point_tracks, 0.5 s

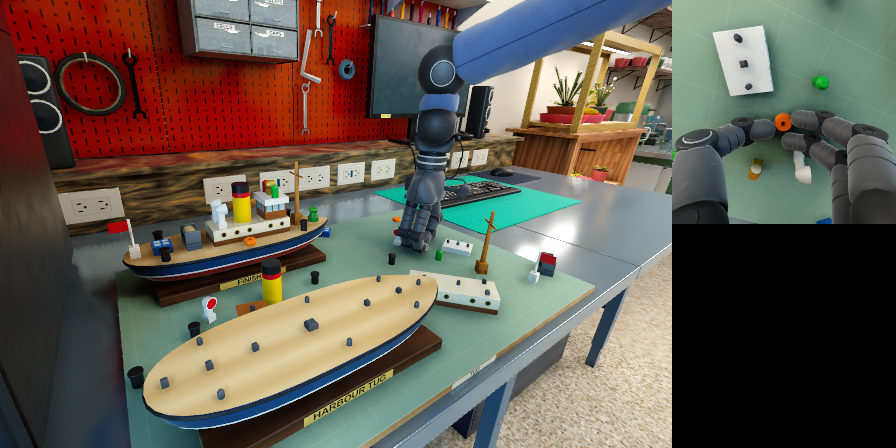R 190 49 740, -3 93 37, -62 27 -74, 12, tips 0 -22 158, 15 17 160, -15 8 160. Camera 1174, 3 -93 -36
0: (425.9, 193.7, 0.696)
1: (422.1, 242.7, 0.752)
2: (416.0, 247.2, 0.729)
3: (0.000, -0.022, 0.158)
4: (0.015, 0.017, 0.160)
5: (-0.015, 0.008, 0.160)

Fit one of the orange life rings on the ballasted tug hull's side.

0: (426.0, 194.2, 0.697)
1: (421.1, 243.9, 0.748)
2: (417.3, 246.8, 0.733)
3: (0.000, -0.014, 0.156)
4: (0.015, 0.011, 0.158)
5: (-0.015, 0.007, 0.158)
